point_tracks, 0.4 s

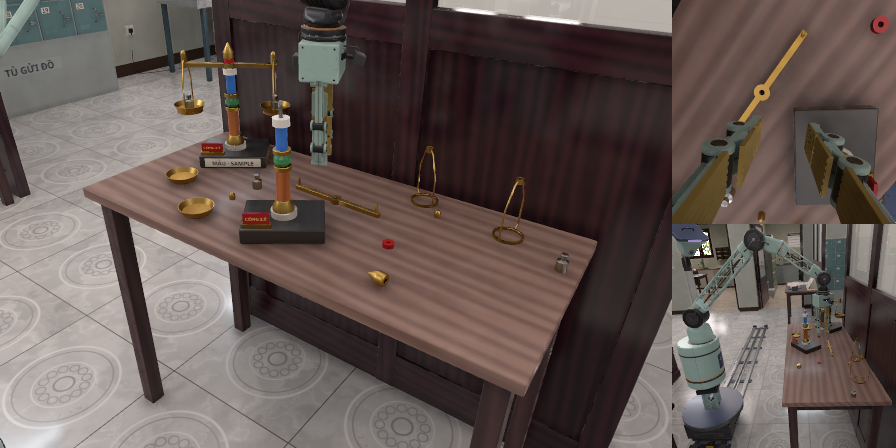R -32 -166 1186, -3 86 51, -14 50 -86, 52. Base. Camera 1365, 2 -86 -50
0: (321.6, 95.6, 1.126)
1: (323.4, 142.6, 1.217)
2: (318.2, 154.8, 1.156)
base: (0.000, 0.000, 0.000)

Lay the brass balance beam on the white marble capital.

0: (331.3, 110.1, 1.165)
1: (337.0, 155.0, 1.255)
2: (323.5, 166.4, 1.199)
